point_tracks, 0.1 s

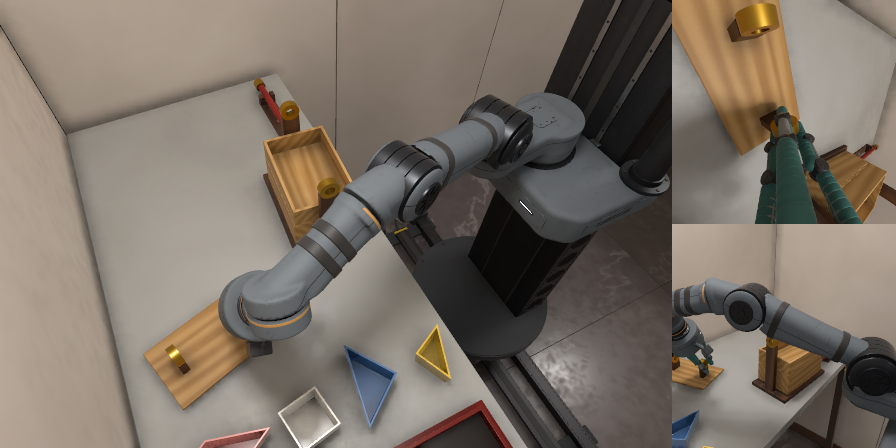R -179 152 863, -36 19 91, -87 -43 -26, 24. Base. Camera 838, 1 -59 -81
0: (247.9, 306.1, 0.753)
1: (245.9, 312.8, 0.869)
2: (223.1, 303.2, 0.857)
base: (0.000, 0.000, 0.000)

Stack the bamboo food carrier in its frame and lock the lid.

0: (247.9, 306.1, 0.753)
1: (239.7, 310.3, 0.865)
2: (229.3, 305.9, 0.860)
